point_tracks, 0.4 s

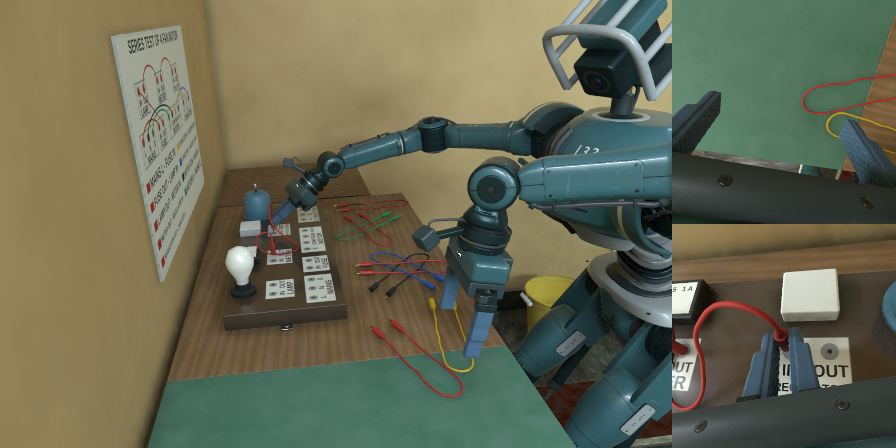R -163 -13 1408, -71 70 4, -30 -36 88, 11. L 174 140 741, -14 92 37, -7 -39 92, 110. Base. Camera 595, -5 -92 -38
0: (306.1, 186.8, 1.403)
1: (275.5, 220.3, 1.394)
2: (273.2, 216.3, 1.421)
10: (478.5, 245.4, 0.696)
11: (446.0, 298.1, 0.801)
12: (472.7, 349.8, 0.681)
base: (0.000, 0.000, 0.000)

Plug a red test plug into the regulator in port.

0: (305.8, 187.8, 1.405)
1: (274.9, 220.5, 1.401)
2: (273.4, 217.9, 1.419)
10: (478.5, 245.3, 0.696)
11: (446.1, 298.1, 0.801)
12: (472.8, 349.8, 0.681)
